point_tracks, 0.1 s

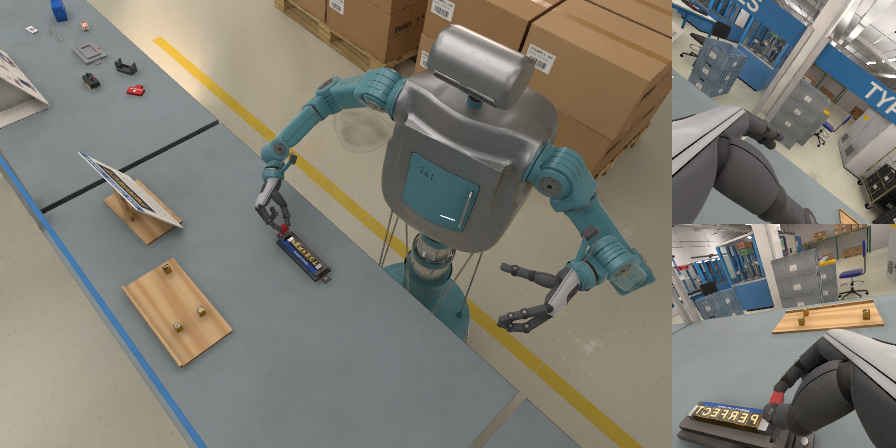R -155 3 1477, 51 86 8, -76 49 -42, 6, tips 15 32 124, 16 60 125, 6 45 65. L 332 136 1005, -95 -4 30, 20 -82 54, 96, tips 15 12 123, 21 -106 124, 4 -106 125. Base. Camera 1251, 3 -61 -79
0: (259.3, 188.2, 1.467)
1: (284.8, 221.9, 1.482)
2: (277.5, 226.4, 1.471)
3: (0.015, 0.032, 0.124)
4: (0.016, 0.060, 0.125)
5: (0.006, 0.045, 0.065)
10: (571.7, 297.7, 0.969)
11: (505.5, 267.1, 1.036)
12: (504.1, 319.9, 0.973)
13: (0.015, 0.012, 0.123)
14: (0.021, -0.106, 0.124)
15: (0.004, -0.106, 0.125)
base: (0.000, 0.000, 0.000)

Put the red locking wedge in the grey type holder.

0: (260.8, 193.1, 1.479)
1: (286.3, 226.2, 1.493)
2: (280.9, 229.8, 1.485)
3: (0.016, 0.039, 0.122)
4: (0.017, 0.053, 0.124)
10: (571.7, 297.6, 0.969)
11: (505.5, 267.1, 1.036)
12: (504.1, 319.8, 0.973)
